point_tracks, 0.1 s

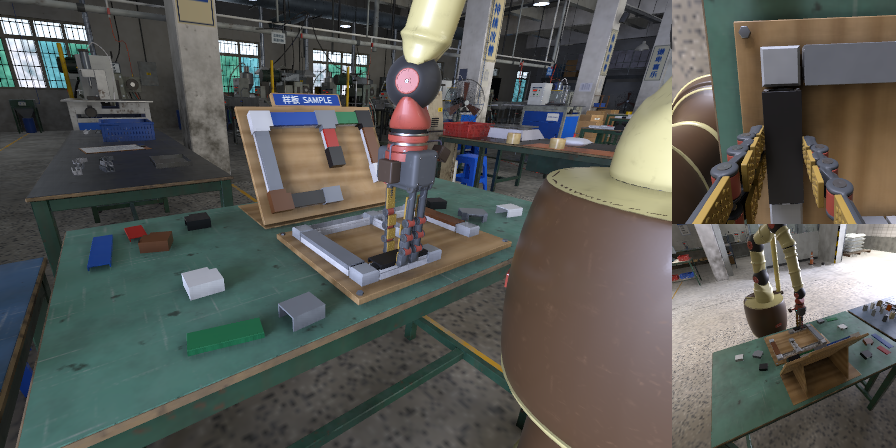R 113 44 606, -2 94 35, -56 -30 77, 35. Base. Camera 307, 2 -93 -36
0: (403.1, 182.3, 0.564)
1: (408.4, 252.6, 0.585)
2: (387.1, 241.8, 0.628)
base: (0.000, 0.000, 0.000)

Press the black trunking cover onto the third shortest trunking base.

0: (402.8, 187.8, 0.567)
1: (400.8, 253.9, 0.602)
2: (393.1, 249.8, 0.617)
